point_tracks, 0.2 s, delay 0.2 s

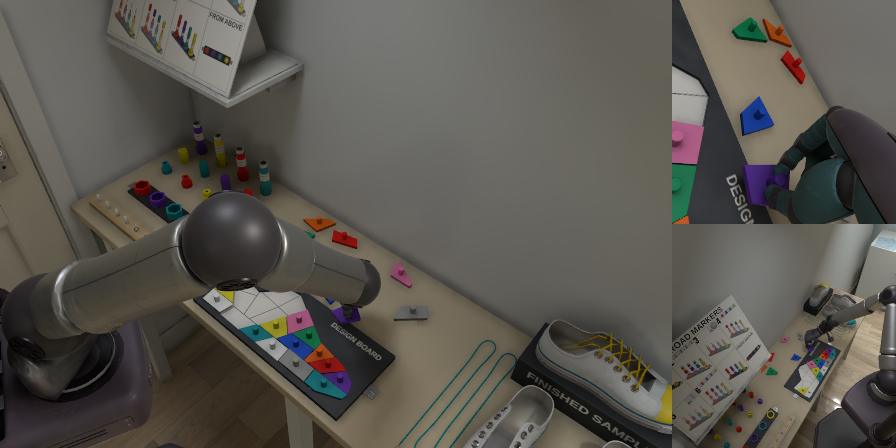R 24 164 1112, 0 72 69, 7 -69 72, 1, tips 15 34 124, 16 57 126, 7 44 66, -10 41 59, -21 40 53. Camera 955, 1 -72 -69
0: (348.5, 265.1, 1.030)
1: (347.1, 310.2, 1.105)
2: (347.6, 301.7, 1.120)
3: (0.015, 0.034, 0.124)
4: (0.016, 0.057, 0.126)
5: (0.007, 0.044, 0.066)
6: (-0.010, 0.041, 0.059)
7: (-0.021, 0.040, 0.053)

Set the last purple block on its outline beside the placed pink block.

0: (293.1, 251.0, 1.071)
1: (295.9, 295.2, 1.146)
2: (295.7, 287.6, 1.161)
3: (0.016, 0.041, 0.122)
4: (0.017, 0.050, 0.124)
5: (0.007, 0.045, 0.065)
6: (-0.010, 0.042, 0.057)
